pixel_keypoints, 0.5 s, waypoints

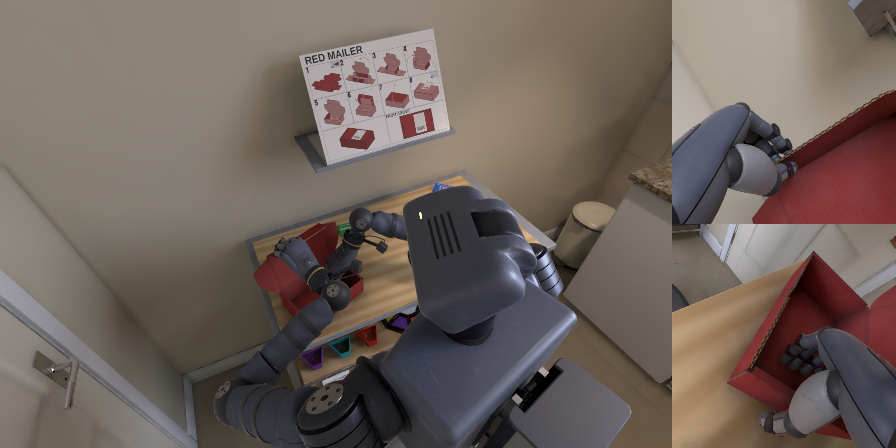R 33 185 1125, 13 67 73, -74 55 -38, 60, tips 15 9 125, 20 84 125, 4 85 125, -12 85 122, -28 87 109. L -135 69 987, -53 -3 85, 40 87 28, 0, tips 15 -40 123, 22 -51 124, 2 -52 125, -13 -52 122, -28 -53 108. Base. Camera 940, -7 -73 -69

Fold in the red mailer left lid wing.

R505554509518576507502596512t500500500i501495500m500501501l500500500 L478576553454551530453543524t505466481i498516492m503512494r501505498l501501500 B500500500
